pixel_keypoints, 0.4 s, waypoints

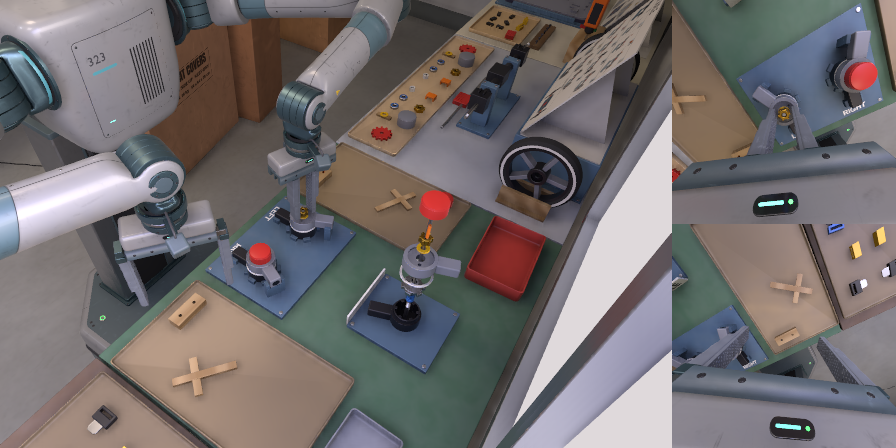R -249 103 832, -4 67 74, -94 22 -25, 128. L -70 -32 1059, -4 67 74, -81 42 -42, 29. Base. Camera 1642, 4 -67 -74

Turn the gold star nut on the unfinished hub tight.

R336521500 L466413499462488494470465505 B500500500
